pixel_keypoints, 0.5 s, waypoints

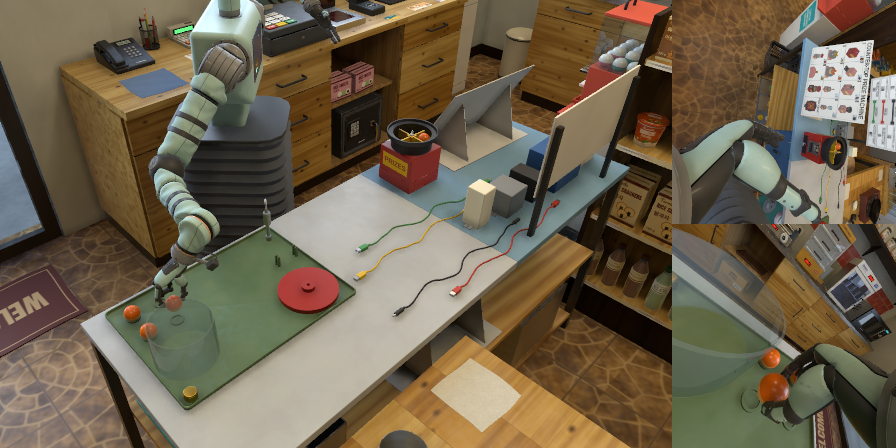R -394 184 1369, 0 79 61, -88 29 -38, 21, tips 13 15 104, 13 61 106, 5 36 54. L -14 -684 1992, 34 64 -68, -39 -57 -73, 81, tips 13 10 103, 18 -89 104, 3 -90 105. Base. Camera 1063, 1 -79 -62

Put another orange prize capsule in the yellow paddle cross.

R338520478352574479341582480t500507499i501493499m500501499 L484188500m500500500 B500500500
